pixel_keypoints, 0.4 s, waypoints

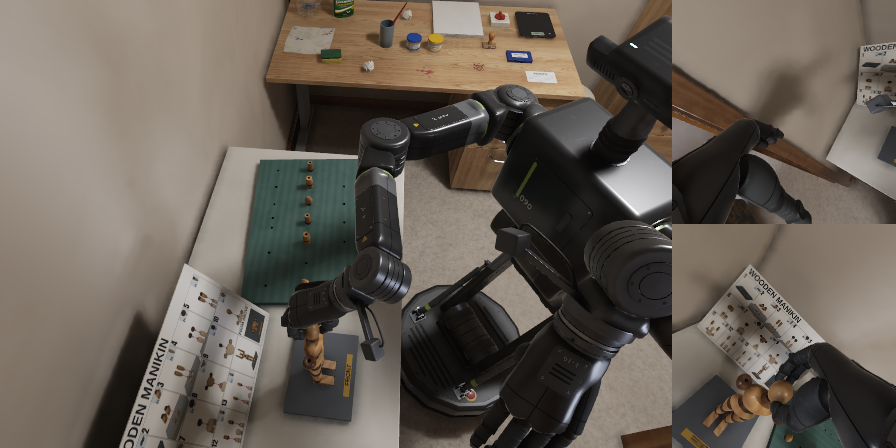R -45 196 751, -4 53 84, -100 3 -6, 24, tips 14 27 124, 24 65 125, 6 66 125, -10 43 56, -22 42 51. L 200 210 486, 1 55 83, 58 -68 44, 96, tips 15 12 123, 21 -106 124, 4 -106 125, -13 -107 122, -28 -104 102. Base. Camera 1050, -1 -55 -83

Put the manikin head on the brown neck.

R474624511488658509462659509t500498500i500502500m500503500r500500500l500500500 L706722499683700499644826499 B500500500
